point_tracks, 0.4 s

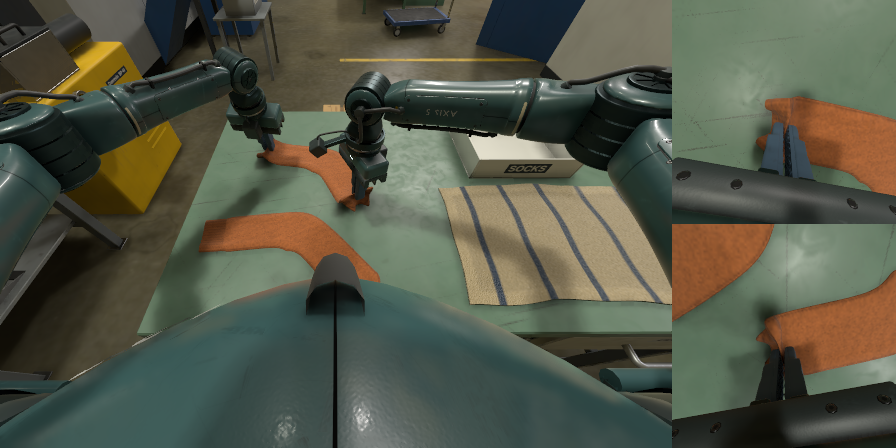R 49 -71 560, -1 58 82, -42 -74 52, 4. L -173 -202 653, 3 35 94, 99 12 -8, 5. Base. Head 0 54. Camera 1264, 0 -58 -81
0: (362.4, 146.1, 0.462)
1: (359.8, 194.7, 0.554)
2: (354.7, 187.2, 0.567)
10: (251.5, 108.1, 0.540)
11: (272.1, 144.6, 0.652)
12: (262.7, 143.7, 0.654)
base: (0.000, 0.000, 0.000)
head: (-0.002, 0.949)

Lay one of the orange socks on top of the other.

0: (363.2, 126.1, 0.396)
1: (360.3, 185.2, 0.487)
2: (354.1, 176.7, 0.501)
10: (236.3, 86.3, 0.470)
11: (262.3, 132.2, 0.580)
12: (251.3, 131.3, 0.582)
